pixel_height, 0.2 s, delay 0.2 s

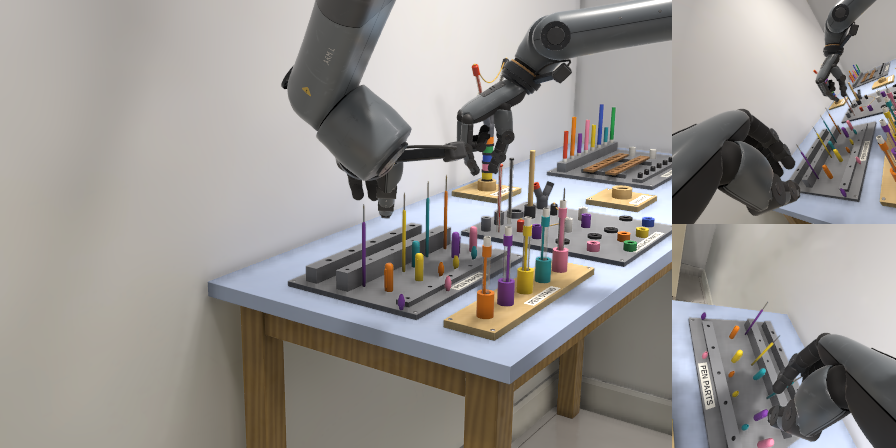R 232 324 1453, 1 100 0, -100 1 -5, 5, tips 17 31 124, 25 62 125, 6 44 75, -13 40 66. L 55 284 1094, 10 86 50, 8 50 -86, 14, tips 17 -32 124, 25 -62 124, 6 -62 125, -14 -63 121. Camera 491, 0 28 96, 100 1 0

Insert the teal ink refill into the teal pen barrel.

R436164160500511501500t500500500i500500500m500500499r500500499 L383197207500500500499t500500499i500500501m500500500r500500500
